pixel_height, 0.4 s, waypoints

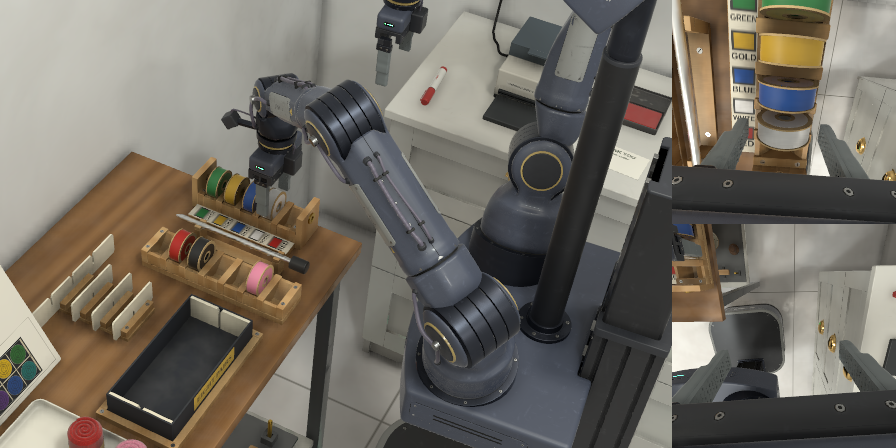R 185 1122 1639, 0 100 0, 38 0 93, 110. L -14 1337 1505, 0 100 0, 45 0 89, 70. Base. Camera 1407, 5 68 73, 100 -7 0

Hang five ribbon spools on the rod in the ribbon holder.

R393060285500500500500 L251178133500500500500
